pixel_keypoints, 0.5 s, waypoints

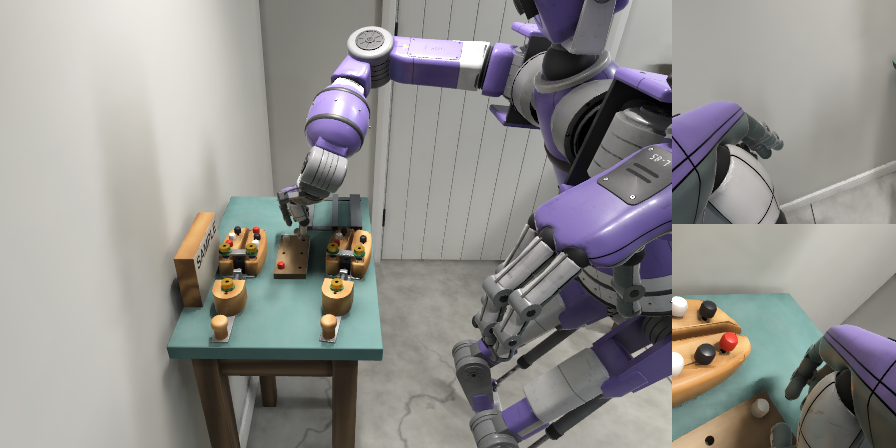R -91 15 1003, -3 82 57, -49 -50 71, 13, tips 17 27 106, 17 66 108, 6 44 74, -10 40 66. L 171 67 353, 0 85 52, 99 -9 14, 96, tips 15 12 123, 21 -106 124, 4 -106 125, -13 -107 122. Base. Camera 573, 0 -85 -52

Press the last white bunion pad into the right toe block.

R448440503453517503446505503t500499501i500500500m500500500r500500500 L769415500 B500500500
